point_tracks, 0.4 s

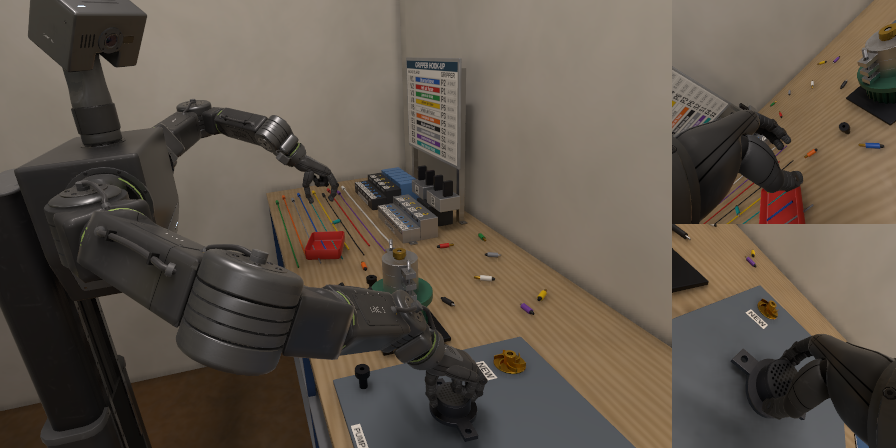R 189 280 729, 9 93 37, 97 -16 18, 49, tips 13 9 104, 20 70 105, 5 71 106, -8 35 48, -18 35 43. L -38 -67 1156, 9 92 37, -97 17 -17, 38, tips 12 -14 104, 20 -65 106, 6 -65 106, -9 -34 55, -18 -33 50. Base. Camera 604, -9 -92 -37
0: (451.8, 333.7, 0.684)
1: (431.3, 400.2, 0.722)
2: (470.6, 390.4, 0.735)
3: (0.013, 0.009, 0.104)
4: (0.020, 0.070, 0.105)
5: (0.005, 0.071, 0.106)
6: (-0.008, 0.035, 0.048)
7: (-0.018, 0.035, 0.043)
10: (315.0, 151.1, 1.112)
11: (309.1, 198.6, 1.151)
12: (331.1, 195.1, 1.161)
13: (0.012, -0.014, 0.104)
14: (0.020, -0.065, 0.106)
15: (0.006, -0.065, 0.106)
16: (-0.009, -0.034, 0.055)
17: (-0.018, -0.033, 0.050)
base: (0.000, 0.000, 0.000)

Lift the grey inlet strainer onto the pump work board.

0: (450.4, 345.8, 0.693)
1: (434.7, 409.9, 0.732)
2: (465.6, 402.0, 0.742)
3: (0.012, 0.024, 0.102)
4: (0.020, 0.064, 0.105)
5: (0.005, 0.063, 0.104)
6: (-0.008, 0.036, 0.047)
10: (314.9, 151.2, 1.112)
11: (308.8, 198.7, 1.151)
12: (331.0, 195.2, 1.161)
17: (-0.018, -0.033, 0.049)
